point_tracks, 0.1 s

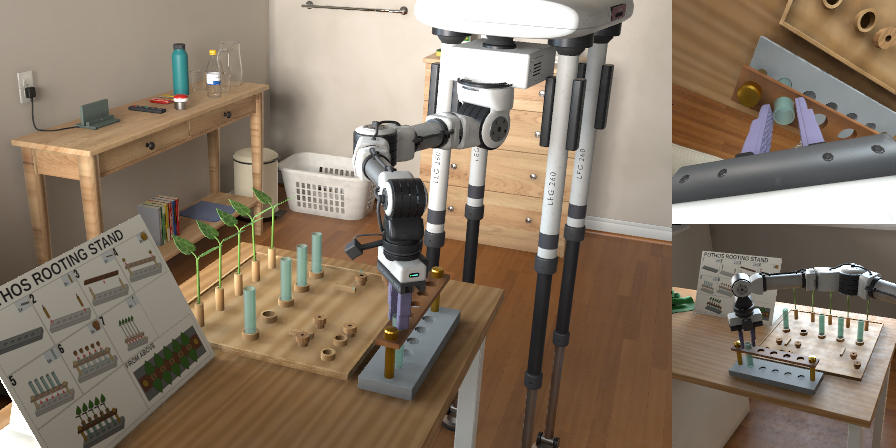R 111 166 1419, -2 94 35, -30 -34 89, 28. Base. Camera 775, 2 -94 -35
0: (400.8, 254.1, 1.378)
1: (402.8, 322.9, 1.398)
2: (392.6, 310.9, 1.441)
base: (0.000, 0.000, 0.000)

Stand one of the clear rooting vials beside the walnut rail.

0: (400.7, 254.3, 1.378)
1: (403.6, 324.3, 1.394)
2: (391.5, 309.9, 1.445)
